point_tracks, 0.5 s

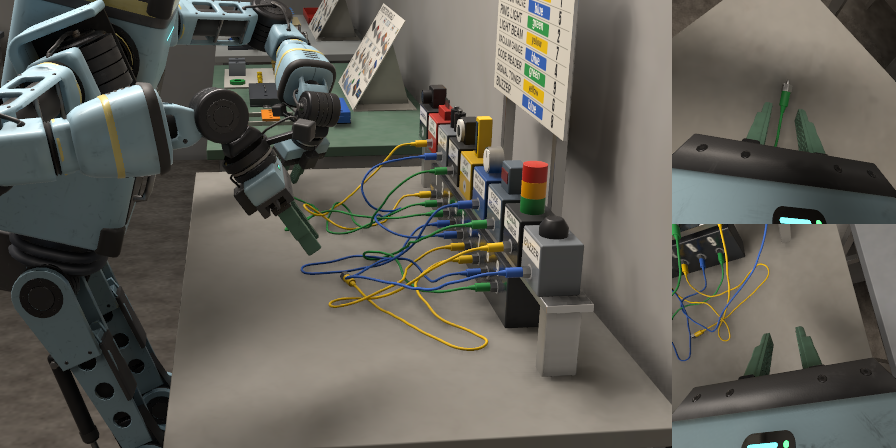R -36 20 1308, 55 77 32, 9 32 -94, 33. L -108 -98 2098, -35 65 68, 77 -21 60, 33. Base. Camera 649, 0 -94 -33
0: (256.6, 168.1, 1.269)
1: (306.9, 231.6, 1.333)
2: (309.5, 244.8, 1.283)
10: (303.5, 138.8, 2.017)
11: (295.0, 175.6, 2.114)
12: (275.2, 180.1, 2.082)
base: (0.000, 0.000, 0.000)

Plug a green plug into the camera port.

0: (256.6, 168.1, 1.269)
1: (306.8, 231.7, 1.333)
2: (309.5, 244.9, 1.283)
10: (297.5, 146.6, 2.041)
11: (289.4, 182.7, 2.139)
12: (269.7, 187.2, 2.106)
